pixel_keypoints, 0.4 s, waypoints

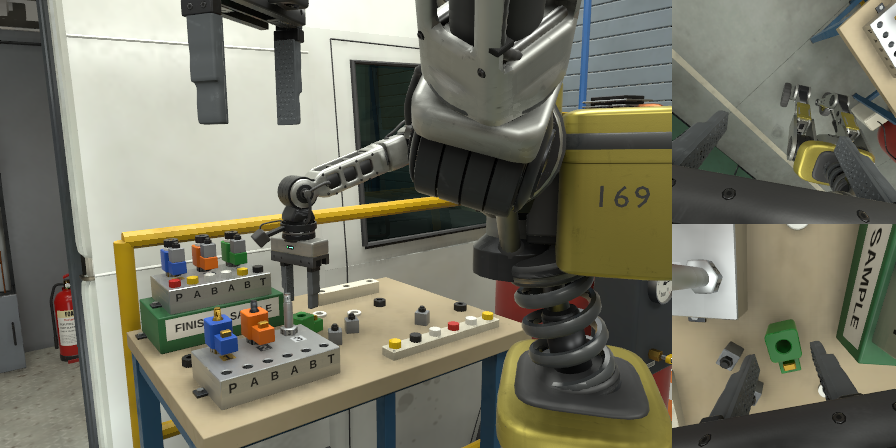R -69 145 1024, 2 99 17, -77 -9 63, 53. L -66 -94 432, 2 98 17, 37 -17 91, 110. Base. Camera 391, -2 -99 -17

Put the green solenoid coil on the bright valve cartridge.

R462556507479650507452638507 B500500500
